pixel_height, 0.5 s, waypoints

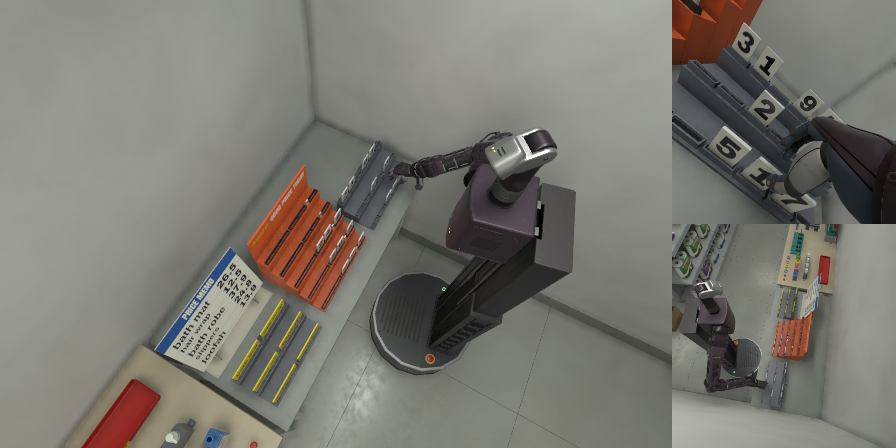R 250 1389 900, -12 99 7, -87 -14 48, 26, tips 12 20 105, 20 59 106, 6 59 105, -8 34 55, -18 33 50. Base. Camera 1483, -1 90 45, 100 1 0

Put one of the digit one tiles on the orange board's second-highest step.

R394183062500501500483t500509500i500490500m500491500r500500499l499500500
